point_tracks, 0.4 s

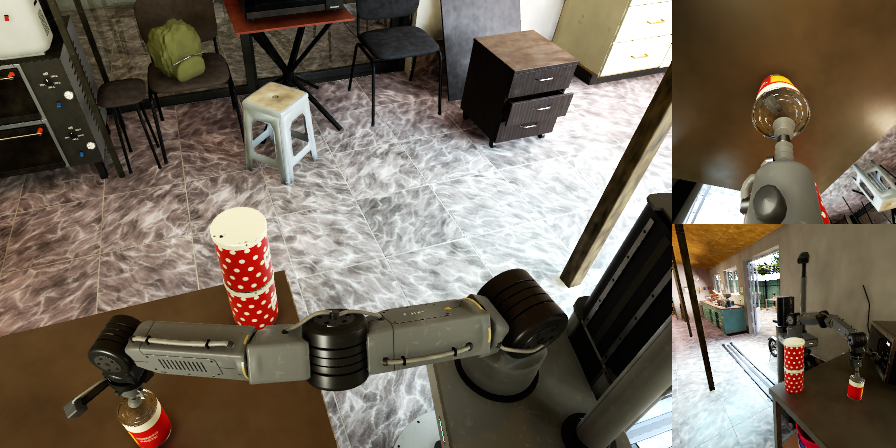R -379 335 893, -17 72 68, -86 -44 25, 40. Base. Camera 998, 0 -71 -70
0: (125.5, 368.3, 0.811)
1: (146.2, 409.2, 0.885)
2: (122.1, 392.3, 0.900)
base: (0.000, 0.000, 0.000)

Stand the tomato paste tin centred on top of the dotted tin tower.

0: (129.1, 373.9, 0.824)
1: (140.6, 408.1, 0.902)
2: (132.6, 402.6, 0.907)
